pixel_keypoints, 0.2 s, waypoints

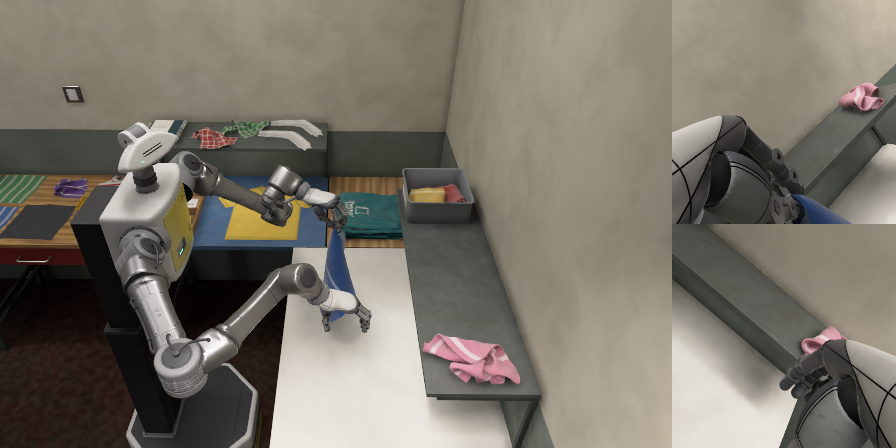R 24 278 1434, 6 79 61, 99 -11 5, 83, tips 11 2 134, 25 101 136, 6 101 135, -11 102 132. L 5 10 1673, 44 80 42, -83 18 53, 0, tips 17 -42 135, 28 -56 136, 5 -59 136, -11 -54 129. Base. Camera 1485, 0 -80 -61

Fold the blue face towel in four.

R511590540497639533522630543t502512500i500488500m500486500r500486500 L486454507495503505499503504t504466483i492519490m500511495r500500500 B500500500
